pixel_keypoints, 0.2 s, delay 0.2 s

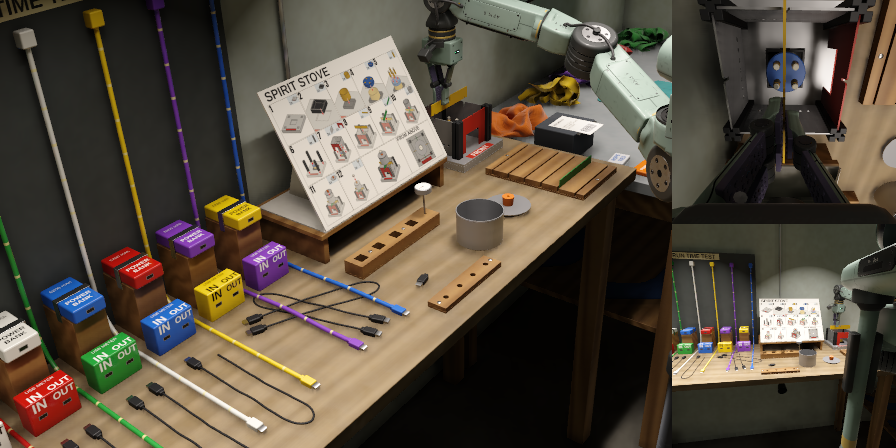R 260 -308 1915, 7 87 48, 75 27 -60, 1. Base. Camera 1703, -8 -87 -49

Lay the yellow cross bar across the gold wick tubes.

R604247503602317502607319504 B500500500
